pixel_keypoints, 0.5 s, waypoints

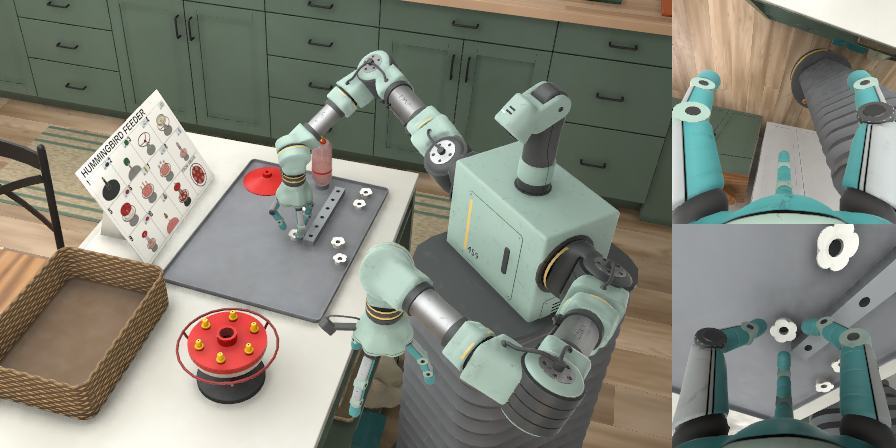R -107 8 2097, -1 78 62, 98 13 -14, 46, tips 0 -30 146, 27 16 146, -27 15 146. L 74 254 1341, -1 78 63, -47 -56 69, 142, tips 0 82 147, 71 -41 147, -71 -41 147. Base. Camera 1362, 1 -78 -63

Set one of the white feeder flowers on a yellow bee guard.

R458456505445507505473512504t500500500i500500500m500500500 L546649500520677500568776500 B500500500
